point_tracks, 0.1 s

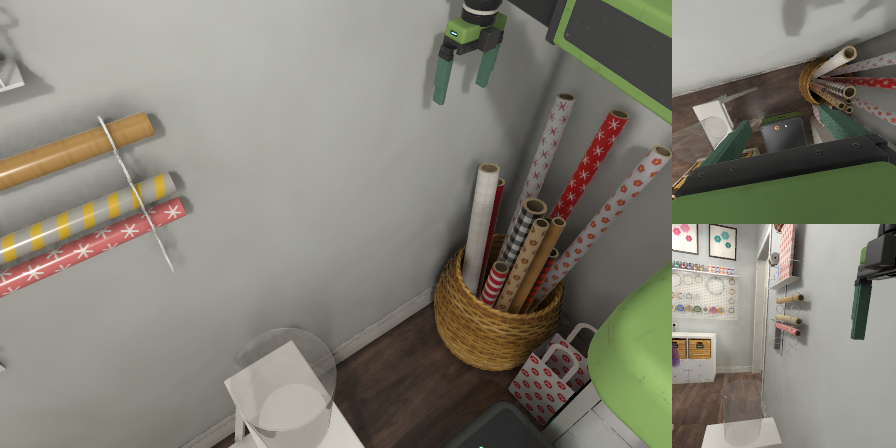R 258 -280 927, -1 67 74, 83 -40 37, 110. Camera 1719, -2 -67 -74
0: (474.1, 29.9, 0.838)
1: (436.7, 96.9, 0.902)
2: (482.7, 78.5, 0.951)

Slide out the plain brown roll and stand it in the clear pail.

0: (461.4, 33.7, 0.825)
1: (415.9, 96.5, 0.886)
2: (465.5, 86.8, 0.939)
